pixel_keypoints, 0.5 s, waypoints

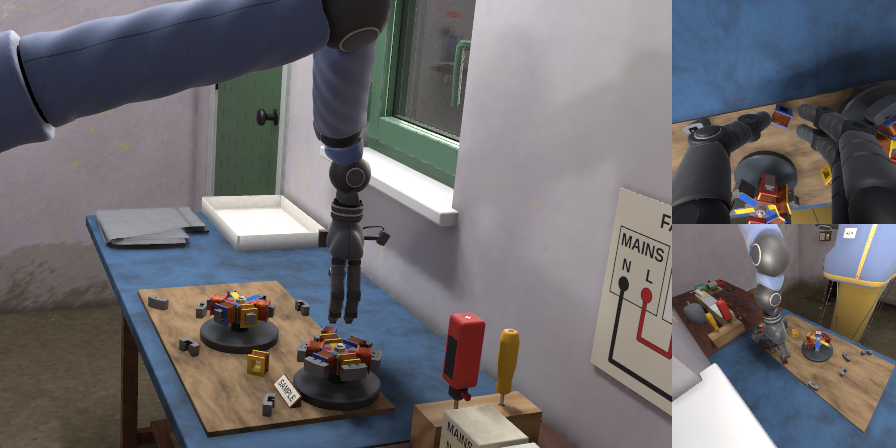R 7 159 1629, -7 96 27, 13 28 -95, 34, tips 0 -29 176, 15 27 178, -15 28 178. Base. Camera 690, 8 -96 -27

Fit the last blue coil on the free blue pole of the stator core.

R505564508499642509502660506t500497500i500504500m500502500 B500500500
